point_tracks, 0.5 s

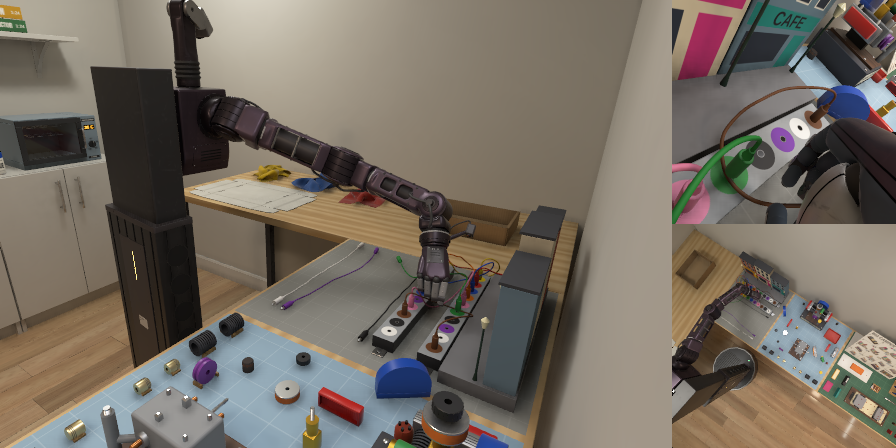R 220 165 862, 5 94 33, -22 33 -92, 8, tips 15 25 90, 15 54 92, 6 37 63, -9 33 55, -18 33 50. Base. Camera 490, 3 -94 -35
0: (440.3, 248.4, 0.823)
1: (438.5, 297.4, 0.875)
2: (438.7, 304.0, 0.850)
3: (0.015, 0.025, 0.090)
4: (0.015, 0.054, 0.092)
5: (0.006, 0.037, 0.063)
6: (-0.009, 0.033, 0.055)
7: (-0.018, 0.033, 0.050)
base: (0.000, 0.000, 0.000)

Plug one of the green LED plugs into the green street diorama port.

0: (441.4, 256.1, 0.829)
1: (439.6, 304.4, 0.881)
2: (439.8, 311.1, 0.856)
3: (0.014, 0.025, 0.091)
4: (0.015, 0.053, 0.092)
7: (-0.018, 0.033, 0.049)
